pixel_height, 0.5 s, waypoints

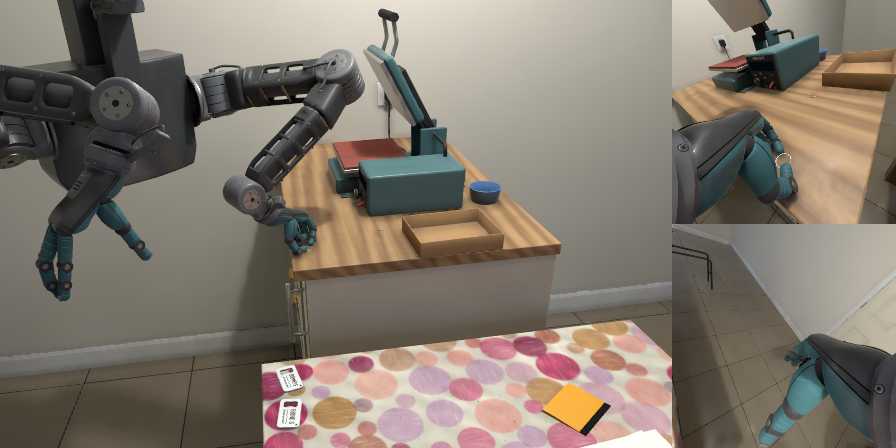R -331 367 651, 12 99 -1, -73 9 -68, 96, tips 15 -12 123, 21 106 124, 4 106 125, -13 107 122. L -91 616 1157, 33 93 -14, -46 3 -89, 9, tips 19 -29 106, 18 -63 108, 6 -44 69, -10 -40 61. Base. Camera 612, -2 43 90, 100 4 0

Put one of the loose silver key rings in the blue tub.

R104270244 L309243012501499500491t498498499i501506498m500500495r500499496 B500500500
